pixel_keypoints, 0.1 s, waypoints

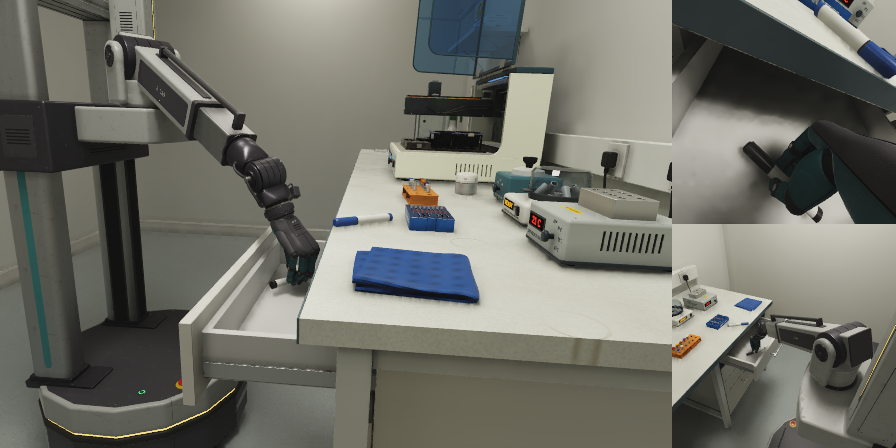R -82 112 948, -15 89 42, 80 36 -48, 11, tips 16 34 122, 22 60 122, 4 58 123, -12 56 120, -28 56 107. Camera 1009, 3 -97 -24

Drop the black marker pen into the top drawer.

R469500499459569496465574502t500506498i500497499m500498499r500499500l500500500
